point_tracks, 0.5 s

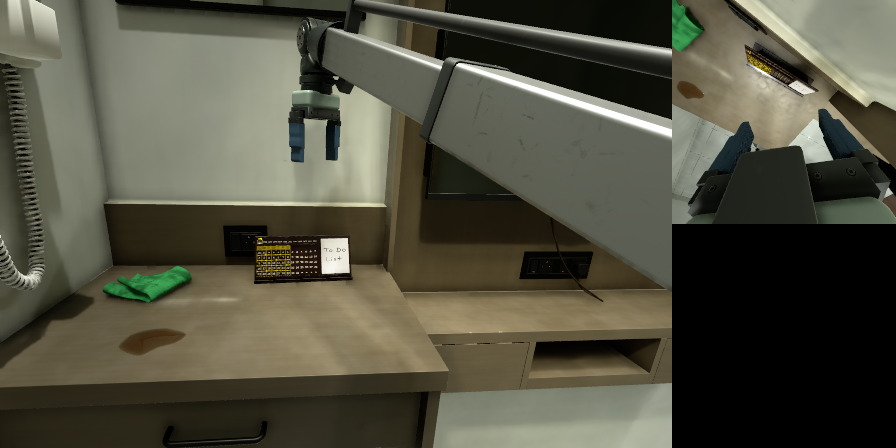R -43 -144 686, -3 96 26, 64 -18 75, 94. Camera 1172, 3 -96 -26
0: (315.6, 93.6, 0.654)
1: (294.8, 155.1, 0.643)
2: (332.2, 153.8, 0.728)

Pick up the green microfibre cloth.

0: (305.2, 99.5, 0.653)
1: (289.8, 160.9, 0.653)
2: (318.4, 159.5, 0.716)
